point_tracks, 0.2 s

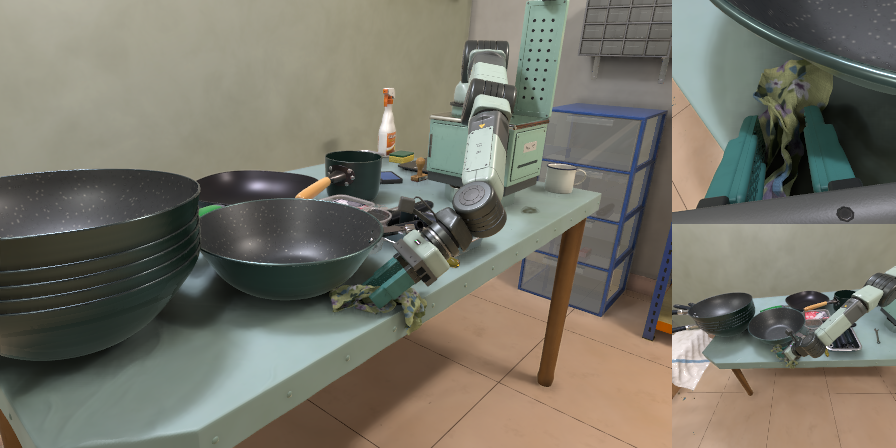R 66 115 842, -78 63 2, -23 -32 92, 32. Camera 1110, 2 -94 -33
0: (430.3, 247.0, 0.839)
1: (379.3, 298.8, 0.818)
2: (369.9, 284.7, 0.866)

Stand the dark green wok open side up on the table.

0: (434.6, 241.0, 0.836)
1: (383.5, 292.8, 0.815)
2: (373.8, 279.0, 0.863)
